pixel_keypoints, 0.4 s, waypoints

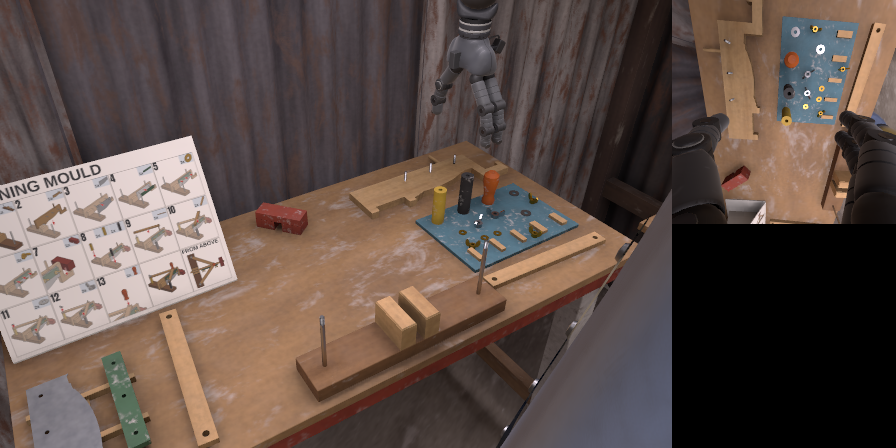R 266 -216 1185, 2 81 59, 51 50 -70, 146, tips 0 -85 177, 15 84 179, -15 84 179. Base. Camera 1593, -3 -81 -59

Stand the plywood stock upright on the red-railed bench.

R610301621587356602625392628t500515499i500485499m500485499 B500500500
